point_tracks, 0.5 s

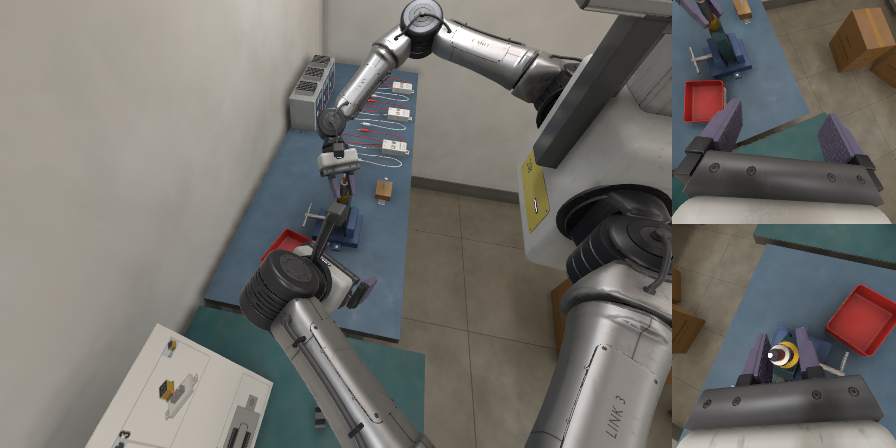R 21 -82 792, 20 98 9, -95 21 -21, 30. L 12 77 521, 47 -1 88, 75 53 -39, 94. Base. Camera 735, 3 -62 -78
0: (333.8, 145.0, 0.781)
1: (352.2, 189.4, 0.797)
2: (333.8, 193.2, 0.786)
10: (302.9, 280.8, 0.415)
11: (368.9, 288.8, 0.499)
12: (317.8, 249.4, 0.543)
base: (0.000, 0.000, 0.000)

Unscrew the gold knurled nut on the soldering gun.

0: (315.3, 153.9, 0.758)
1: (346.1, 189.0, 0.798)
2: (342.0, 193.6, 0.787)
10: (303.1, 280.5, 0.416)
11: (368.9, 288.5, 0.500)
12: (318.0, 249.2, 0.544)
base: (0.000, 0.000, -0.001)
